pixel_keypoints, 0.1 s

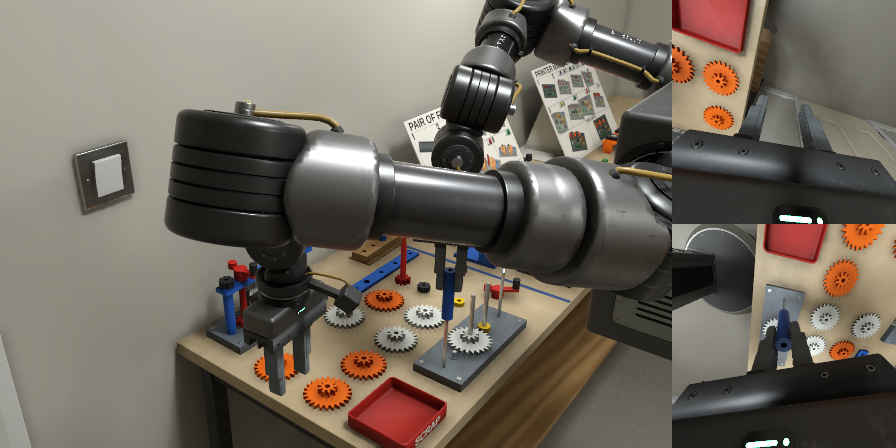R 173 88 1012, 2 91 42, -97 -10 24, 17. L -61 196 867, 2 90 43, -56 36 -75, 41. Base. Camera 1487, -2 -91 -42

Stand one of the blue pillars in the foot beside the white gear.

R615495508618601510605599506 L448598527438735522464694528
